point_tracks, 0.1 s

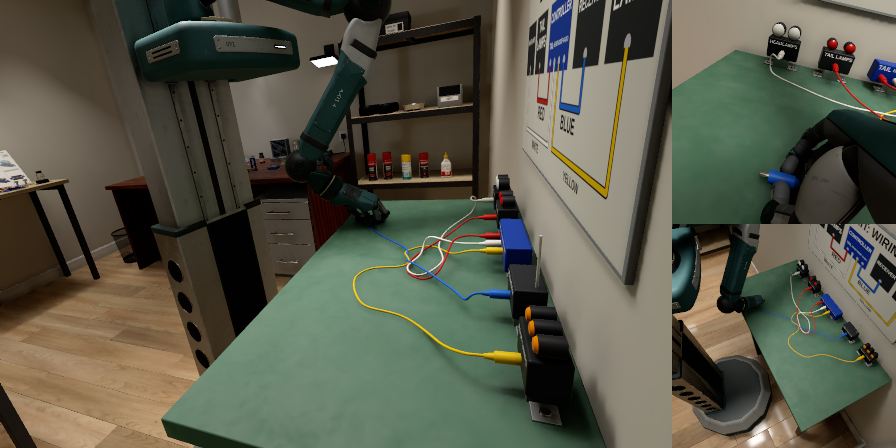R 95 -2 885, 35 65 67, 85 7 -52, 2, tips 18 34 105, 19 59 106, 7 44 67. Base. Camera 298, -12 -94 -33
0: (357.6, 188.5, 0.804)
1: (368.1, 221.7, 0.890)
2: (376.0, 222.4, 0.879)
3: (0.018, 0.034, 0.105)
4: (0.019, 0.059, 0.106)
5: (0.007, 0.044, 0.067)
base: (0.000, 0.000, 0.000)

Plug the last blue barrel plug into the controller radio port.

0: (357.1, 190.1, 0.803)
1: (369.1, 222.4, 0.890)
2: (376.1, 223.0, 0.879)
3: (0.019, 0.045, 0.100)
4: (0.020, 0.050, 0.102)
5: (0.007, 0.043, 0.068)
